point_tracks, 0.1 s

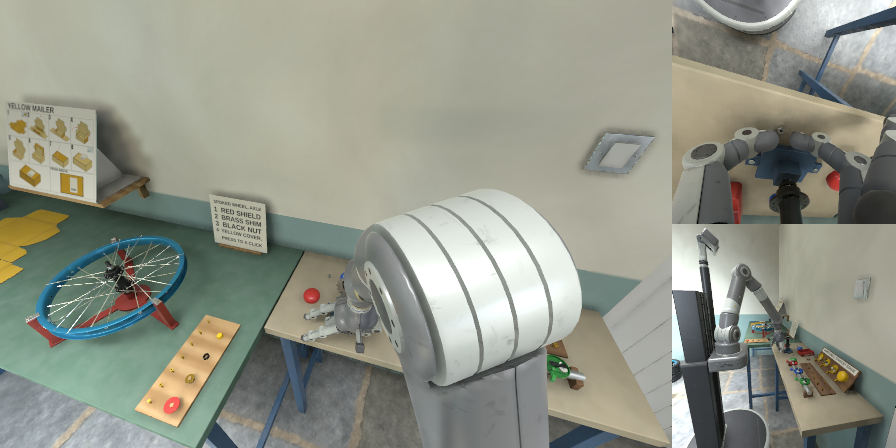R 41 306 766, -8 68 73, -100 -8 -4, 13, tips 0 -19 158, 30 125 157, 0 17 160, -30 124 157. Base. Camera 735, 0 -78 -62
0: (355.1, 311.8, 0.679)
1: (355.0, 330.8, 0.767)
2: (343.7, 330.0, 0.766)
3: (0.000, -0.019, 0.158)
4: (0.030, 0.125, 0.157)
5: (0.000, 0.017, 0.160)
6: (-0.030, 0.124, 0.157)
base: (0.000, 0.000, 0.000)

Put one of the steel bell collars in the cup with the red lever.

0: (355.5, 313.5, 0.685)
1: (355.4, 332.2, 0.772)
2: (344.0, 331.6, 0.771)
3: (0.000, -0.018, 0.158)
4: (0.030, 0.125, 0.158)
6: (-0.030, 0.125, 0.157)
